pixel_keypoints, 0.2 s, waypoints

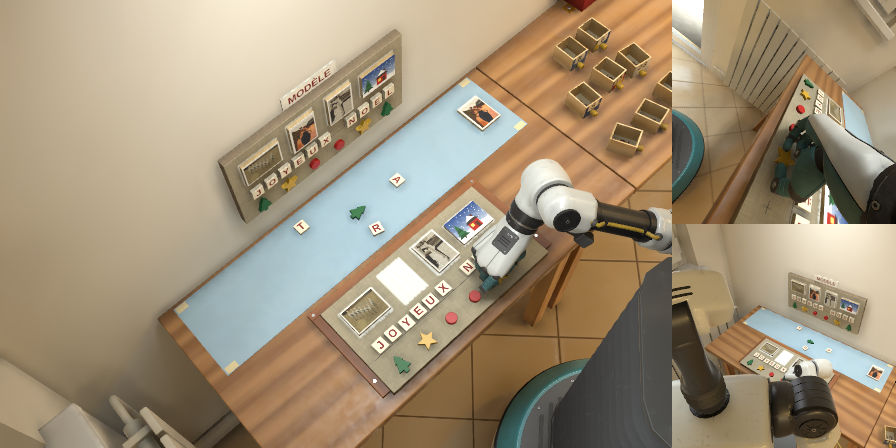R 302 101 1376, 8 47 88, -74 62 -26, 12, tips 17 25 107, 19 61 107, 6 45 66, -10 42 59, -22 41 53. Base. Camera 1298, -8 -47 -88

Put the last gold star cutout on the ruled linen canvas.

R668536499665572499655586500t500502500i499504500m500499504r500500502l500499503 B500500500
